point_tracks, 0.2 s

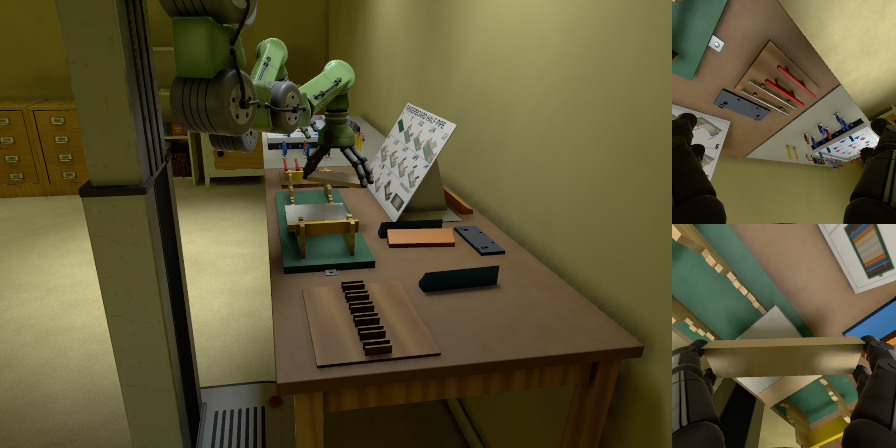R 3 -115 1239, 1 93 36, 87 17 -46, 126, tips 18 -87 138, 18 87 138, -18 86 139, -18 -87 139. L -147 -317 1512, 13 62 77, -77 -43 48, 126, tips 18 96 132, 18 -96 133, -18 -96 132, -18 96 133. Base. Camera 1259, 0 -93 -37
0: (335.7, 133.4, 1.196)
1: (312.5, 175.7, 1.273)
2: (361.2, 182.7, 1.206)
3: (0.018, -0.087, 0.138)
4: (0.018, 0.087, 0.138)
5: (-0.018, 0.086, 0.139)
6: (-0.018, -0.087, 0.139)
10: (280.7, 92.5, 1.420)
11: (272.9, 116.6, 1.547)
12: (305.8, 131.5, 1.477)
13: (0.018, 0.096, 0.132)
14: (0.018, -0.096, 0.133)
15: (-0.018, -0.096, 0.132)
16: (-0.018, 0.096, 0.133)
base: (0.000, 0.000, 0.000)

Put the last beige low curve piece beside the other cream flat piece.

0: (322.2, 136.3, 1.234)
1: (296.2, 179.0, 1.290)
2: (349.1, 182.0, 1.266)
3: (0.018, -0.080, 0.142)
4: (0.018, 0.075, 0.144)
5: (-0.018, 0.075, 0.144)
6: (-0.018, -0.075, 0.144)
10: (280.7, 92.6, 1.420)
11: (273.0, 116.6, 1.547)
12: (305.8, 131.5, 1.477)
15: (-0.018, -0.096, 0.133)
16: (-0.018, 0.096, 0.132)
